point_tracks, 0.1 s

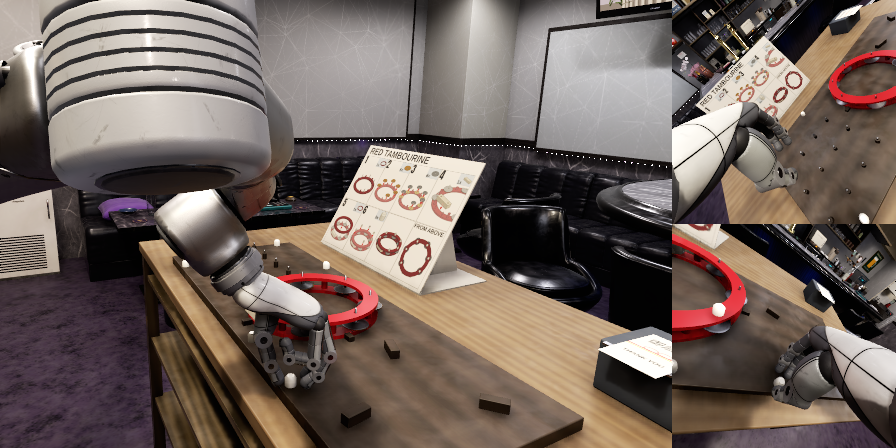R -57 193 642, -3 97 24, 99 0 11, 20, tips 16 34 135, 26 69 136, 7 69 136, -11 43 71. L -235 -85 1091, -3 97 24, -99 0 -11, 36, tips 14 -25 134, 26 -77 136, 7 -76 135, -11 -43 71. Camera 376, 3 -97 -24
0: (291.2, 285.3, 0.614)
1: (275.0, 373.2, 0.640)
2: (305.8, 372.2, 0.645)
3: (0.016, 0.034, 0.135)
4: (0.026, 0.069, 0.136)
5: (0.007, 0.069, 0.136)
6: (-0.011, 0.043, 0.071)
10: (226.7, 128.5, 1.062)
11: (214.9, 184.0, 1.088)
12: (240.7, 184.3, 1.095)
13: (0.014, -0.025, 0.134)
14: (0.026, -0.077, 0.136)
15: (0.007, -0.076, 0.135)
16: (-0.011, -0.043, 0.071)

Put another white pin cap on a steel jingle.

0: (290.7, 286.7, 0.614)
1: (278.0, 374.4, 0.641)
2: (301.1, 373.7, 0.644)
3: (0.017, 0.039, 0.135)
4: (0.026, 0.062, 0.136)
5: (0.007, 0.063, 0.136)
10: (226.7, 128.6, 1.062)
11: (214.8, 184.0, 1.088)
12: (240.8, 184.3, 1.095)
13: (0.014, -0.024, 0.134)
